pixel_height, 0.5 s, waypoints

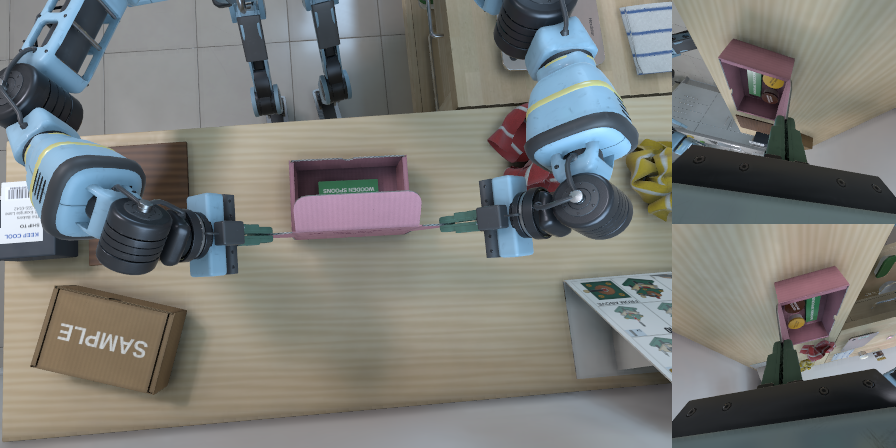R -103 670 65, 61 79 8, -7 -5 100, 2. L 192 671 83, -62 79 0, 8 6 -99, 2. Base. Camera 860, 2 99 12, 100 -2 0

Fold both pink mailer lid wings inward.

R266224193500542502498 L444214193500459497498 B500500500
